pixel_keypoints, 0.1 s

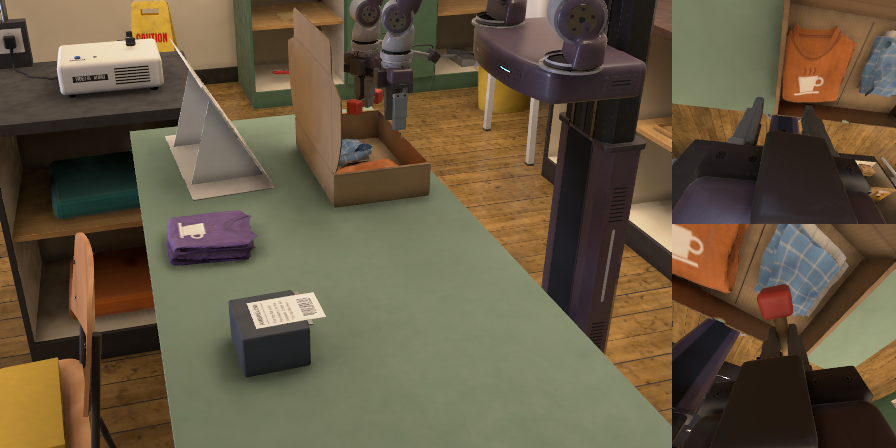R 72 -308 2035, 1 88 47, -84 -24 48, 15. L 129 -229 1779, 1 89 46, -21 -44 87, 56. Base. Camera 815, -1 -89 -47

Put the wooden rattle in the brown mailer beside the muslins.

R529245499532316500524314499 L560262499554334499563351499 B500462500
